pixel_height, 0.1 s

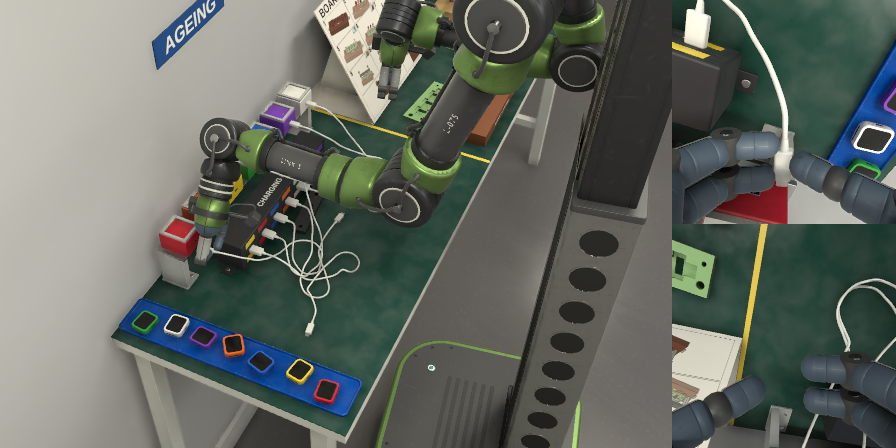R 108 1136 1491, -8 100 1, -12 0 -99, 22, tips 0 -20 130, 12 19 131, -12 19 131. L -238 1190 1071, -15 99 4, -20 1 -98, 7, tips 0 12 129, 12 -12 131, -12 -12 130. Base. Camera 1292, 0 72 69, 100 0 0

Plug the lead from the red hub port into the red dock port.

R387089157500500500499t500500500i500500500m500500500 L209249102500524492493t500497499i500504498m500502499 B500500500
